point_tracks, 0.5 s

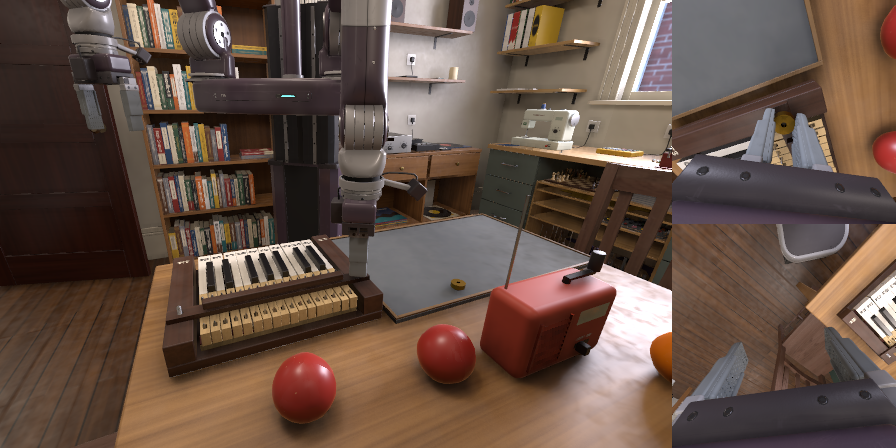R -447 -203 631, -1 93 37, 96 11 -25, 94. L 39 69 534, 0 93 37, -14 36 -92, 24. Base. Camera 341, 1 -93 -36
0: (97.9, 56.0, 0.587)
1: (92.3, 122.0, 0.645)
2: (136.5, 123.6, 0.616)
10: (359.9, 195.7, 0.490)
11: (356.8, 269.6, 0.514)
12: (358.6, 257.2, 0.554)
base: (0.000, 0.000, 0.000)

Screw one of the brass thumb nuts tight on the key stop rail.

0: (97.6, 56.1, 0.587)
1: (92.0, 122.1, 0.645)
2: (136.2, 123.7, 0.616)
10: (359.2, 195.0, 0.490)
11: (355.9, 271.2, 0.506)
12: (357.8, 254.5, 0.561)
